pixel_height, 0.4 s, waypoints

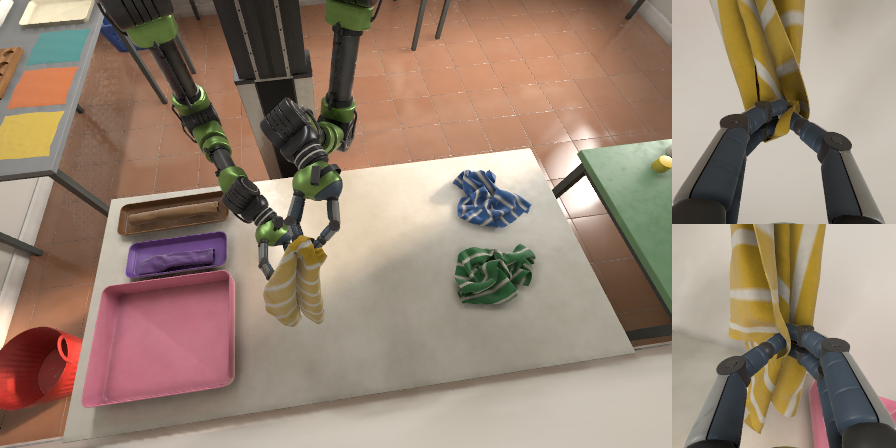R -147 742 224, 20 6 -98, -88 -42 -21, 0, tips 0 -6 146, 12 5 147, -12 4 148. L -51 518 213, -9 28 -96, 99 -1 -10, 0, tips 0 5 146, 12 -5 148, -12 -8 147. Base. Camera 1057, -1 90 44, 100 1 0

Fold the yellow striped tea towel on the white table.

R262274341496498528501t500519490i500486493m500484491 L326244535503510524500t500483491i500516492m500513494 B500500500
